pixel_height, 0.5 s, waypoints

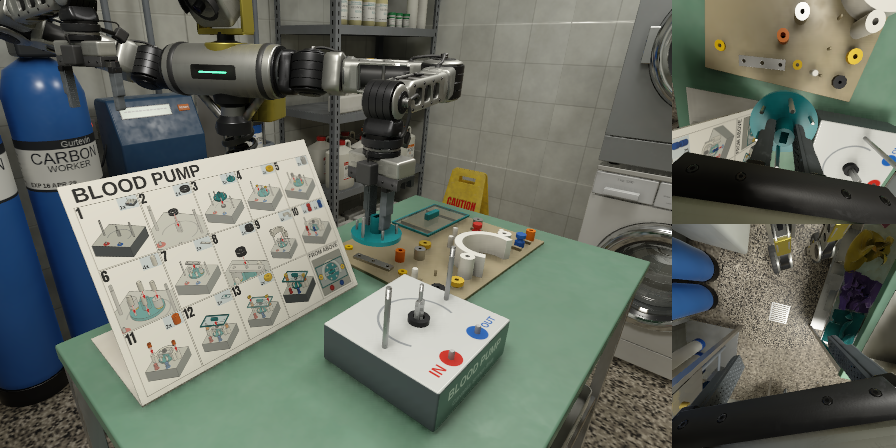R -505 126 918, 0 100 0, 96 0 -29, 110. L 77 294 694, -1 100 1, 69 1 -72, 23. Base. Camera 440, 0 40 92, 100 -1 0

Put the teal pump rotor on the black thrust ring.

R096102314 L424258169499495500477 B500500500
